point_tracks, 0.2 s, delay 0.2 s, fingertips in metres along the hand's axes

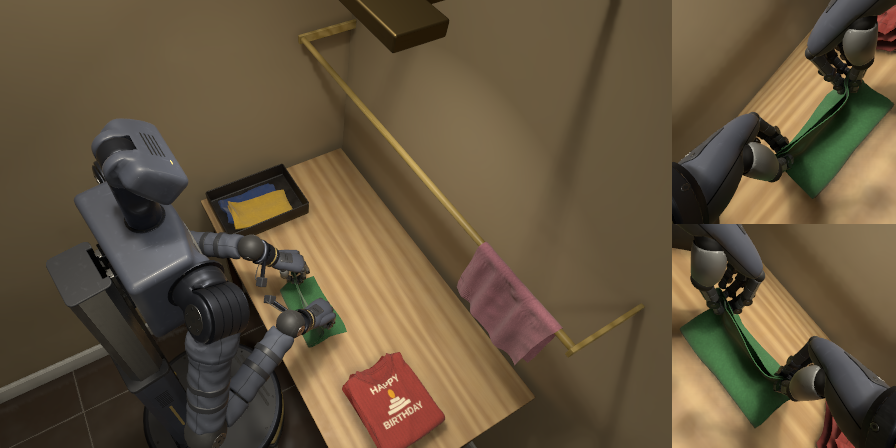R -54 285 1477, 2 54 84, 66 -64 39, 0, tips 15 37 126, 21 51 126, 4 51 127, -13 47 122, -27 48 110. L -126 176 1551, 4 58 81, -99 15 -6, 1, tips 16 -40 123, 21 -55 125, 4 -58 125, -13 -52 122, -28 -54 109. Base. Camera 2248, 4 -59 -81
0: (314.6, 302.7, 1.375)
1: (314.5, 321.3, 1.473)
2: (319.1, 316.5, 1.480)
3 thumb: (0.015, 0.037, 0.126)
4 index: (0.021, 0.051, 0.126)
5 middle: (0.004, 0.051, 0.127)
6 ring: (-0.013, 0.047, 0.122)
7 little: (-0.027, 0.048, 0.110)
10: (290.3, 259.3, 1.454)
11: (291.3, 279.9, 1.551)
12: (298.0, 278.8, 1.552)
13 thumb: (0.016, -0.040, 0.123)
14 index: (0.021, -0.055, 0.125)
15 middle: (0.004, -0.058, 0.125)
16 ring: (-0.013, -0.052, 0.122)
17 little: (-0.028, -0.054, 0.109)
base: (0.000, 0.000, 0.000)

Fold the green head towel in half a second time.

0: (321.0, 301.1, 1.393)
1: (319.1, 321.0, 1.488)
2: (323.6, 316.4, 1.496)
3 thumb: (0.017, 0.061, 0.117)
4 index: (0.019, 0.039, 0.121)
5 middle: (0.005, 0.043, 0.123)
10: (297.2, 259.4, 1.469)
11: (296.0, 279.9, 1.565)
12: (302.4, 279.0, 1.567)
13 thumb: (0.016, -0.043, 0.122)
14 index: (0.021, -0.052, 0.124)
15 middle: (0.004, -0.057, 0.125)
16 ring: (-0.013, -0.053, 0.122)
